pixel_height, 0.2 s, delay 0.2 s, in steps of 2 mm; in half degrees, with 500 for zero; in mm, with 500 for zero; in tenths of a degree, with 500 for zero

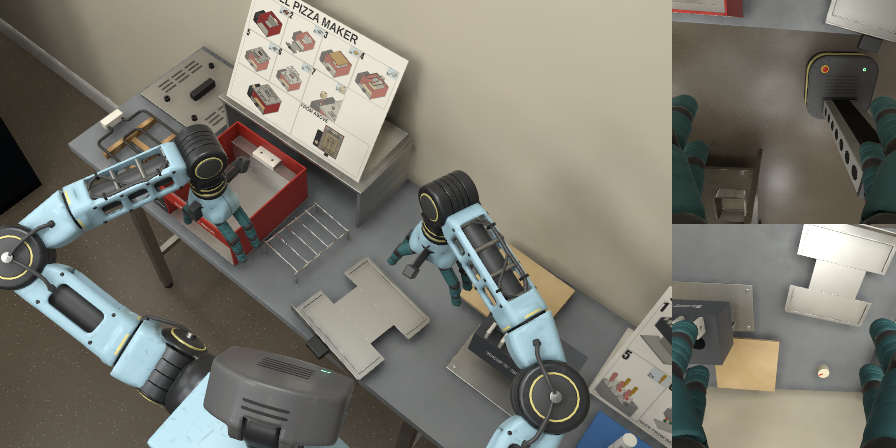R 169 1011 558, 0 100 0, -80 0 60, 112, tips 19 -66 131, 19 66 131, -19 66 131, -19 -66 131. L -203 1018 646, 0 100 0, 80 0 -60, 112, tips 19 66 131, 19 -66 131, -19 -66 131, -19 66 131. Base. Camera 2237, 0 84 54, 100 -1 0

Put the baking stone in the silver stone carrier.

R429272613 L221229610500500500500 B558395555
